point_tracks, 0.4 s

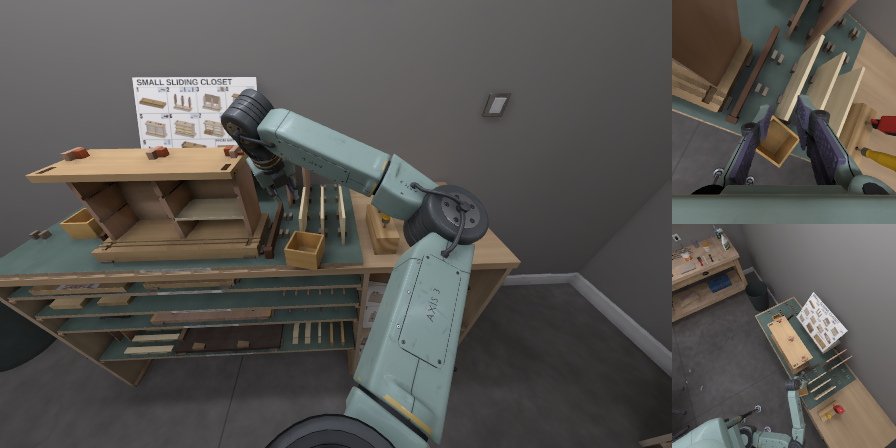R -138 -81 607, 4 40 92, 85 -50 18, 33. Base. Camera 509, 0 -80 -60
0: (270.9, 165.1, 0.497)
1: (275.4, 197.9, 0.602)
2: (292.7, 188.7, 0.611)
base: (0.000, 0.000, 0.000)

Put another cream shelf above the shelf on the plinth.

0: (281.4, 158.6, 0.556)
1: (283.0, 194.6, 0.649)
2: (300.5, 189.6, 0.657)
